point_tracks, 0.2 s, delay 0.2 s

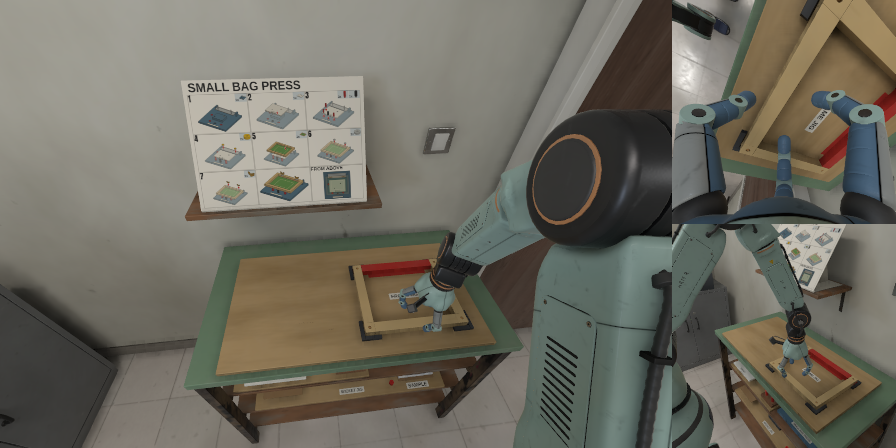R 231 237 708, -9 70 71, -12 -71 69, 70, tips 0 -44 146, 37 22 146, -37 22 147. Base. Camera 741, 0 -75 -66
0: (436.2, 286.9, 0.623)
1: (426.0, 326.8, 0.676)
2: (414.6, 295.3, 0.739)
3: (0.000, -0.044, 0.146)
4: (0.037, 0.022, 0.146)
5: (-0.037, 0.022, 0.147)
base: (0.000, 0.000, 0.000)

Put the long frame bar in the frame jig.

0: (441.2, 284.6, 0.574)
1: (430.5, 322.8, 0.641)
2: (419.0, 287.8, 0.697)
4: (0.038, 0.022, 0.146)
5: (-0.037, 0.022, 0.146)
